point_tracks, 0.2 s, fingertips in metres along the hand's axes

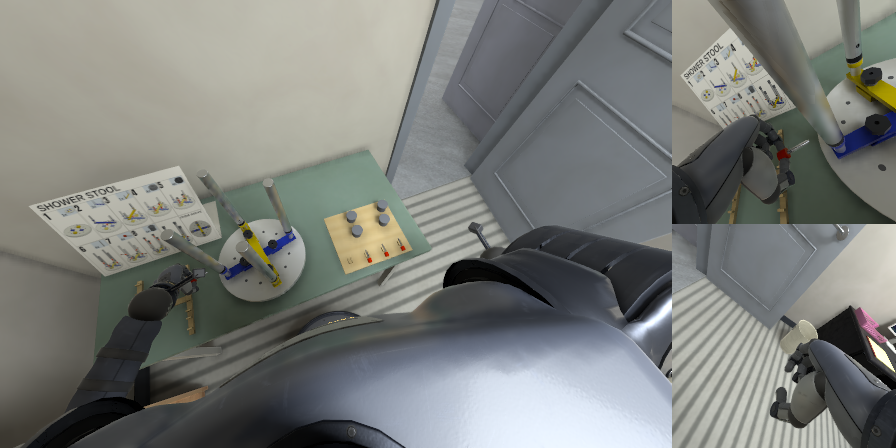R 468 143 703, 0 47 88, 97 -23 12, 14, tips 17 26 106, 17 67 107, 6 44 74, -10 40 66, -22 39 59. L -440 181 696, 4 45 89, 62 69 -37, 2, tips 18 -35 105, 19 -58 107, 6 -45 63, -10 -43 55, -22 -42 50. Base. Head -20 62. Camera 821, 0 -47 -88
0: (510.5, 255.5, 0.597)
1: (479.3, 269.9, 0.701)
2: (489.0, 267.2, 0.705)
3 thumb: (0.017, 0.026, 0.106)
4 index: (0.017, 0.067, 0.107)
5 middle: (0.006, 0.044, 0.074)
6 ring: (-0.010, 0.040, 0.066)
7 little: (-0.022, 0.039, 0.059)
10: (165.6, 271.5, 0.588)
11: (194.5, 284.0, 0.692)
12: (191.8, 278.5, 0.700)
13 thumb: (0.018, -0.035, 0.105)
14 index: (0.019, -0.058, 0.107)
15 middle: (0.006, -0.045, 0.063)
16 ring: (-0.010, -0.043, 0.055)
17 little: (-0.022, -0.042, 0.050)
base: (0.000, 0.000, 0.000)
head: (-0.348, 1.082)

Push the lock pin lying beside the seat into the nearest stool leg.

0: (510.5, 255.4, 0.598)
1: (479.3, 269.8, 0.702)
2: (489.0, 267.1, 0.706)
4 index: (0.016, 0.067, 0.108)
7 little: (-0.021, 0.039, 0.058)
10: (170.9, 268.0, 0.592)
11: (199.0, 280.7, 0.695)
12: (196.5, 275.7, 0.703)
13 thumb: (0.021, -0.056, 0.092)
14 index: (0.023, -0.037, 0.093)
16 ring: (-0.010, -0.043, 0.056)
17 little: (-0.021, -0.041, 0.051)
head: (-0.345, 1.081)
